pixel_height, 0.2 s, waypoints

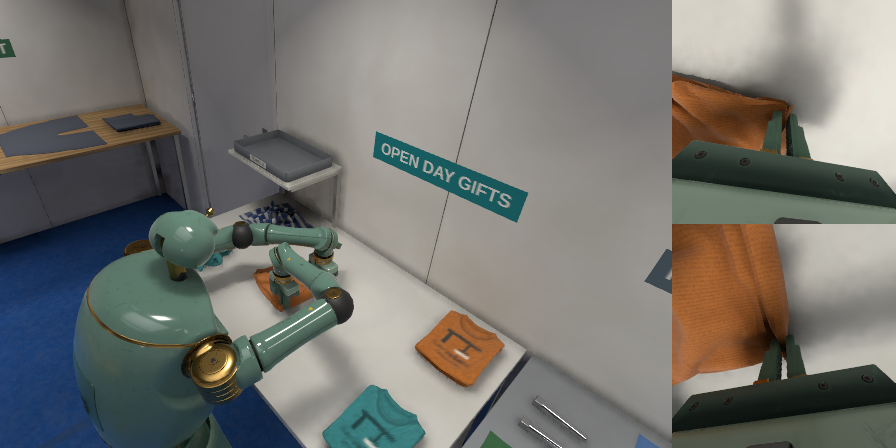R -121 976 934, 1 100 1, 64 0 -77, 8. L 4 976 1036, 1 100 0, 65 0 -76, 8. Base. Camera 997, 3 56 83, 100 -5 0

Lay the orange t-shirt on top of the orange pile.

R278291052500499499497 L316273051500500500499 B500500500
